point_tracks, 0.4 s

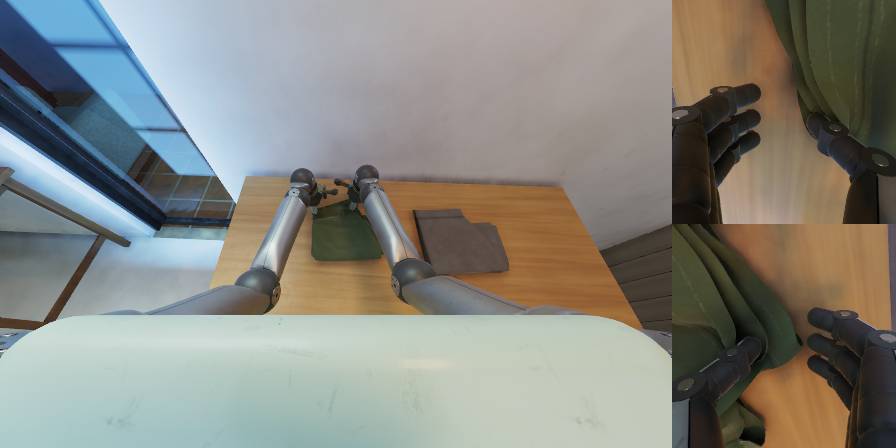R 70 -101 936, -12 21 97, 26 -94 23, 38, tips 0 -29 145, 23 28 147, 0 27 147, -23 27 147. L -72 -88 926, 14 20 97, -7 98 -20, 39, tips 0 29 145, 23 -27 146, 0 -28 147, -23 -28 146. Base. Head 0 60. Camera 797, 0 -50 -87
0: (358.0, 188.8, 0.819)
1: (350.1, 205.3, 0.929)
2: (353.5, 192.6, 0.942)
3: (0.000, -0.029, 0.145)
4: (0.023, 0.028, 0.147)
5: (0.000, 0.027, 0.147)
6: (-0.023, 0.027, 0.147)
10: (310.5, 191.9, 0.810)
11: (317.0, 208.6, 0.920)
12: (318.2, 195.0, 0.932)
13: (0.000, 0.029, 0.145)
14: (0.023, -0.027, 0.146)
15: (0.000, -0.028, 0.147)
16: (-0.023, -0.028, 0.146)
base: (0.000, 0.000, 0.000)
head: (0.000, 1.049)

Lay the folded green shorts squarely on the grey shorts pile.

0: (357.1, 185.3, 0.824)
1: (349.7, 201.5, 0.936)
2: (353.2, 188.6, 0.947)
5: (0.000, 0.028, 0.147)
6: (-0.023, 0.028, 0.147)
10: (310.8, 188.7, 0.816)
11: (317.2, 204.6, 0.928)
12: (318.2, 191.1, 0.938)
14: (0.023, -0.028, 0.147)
15: (0.000, -0.027, 0.147)
head: (-0.002, 1.048)
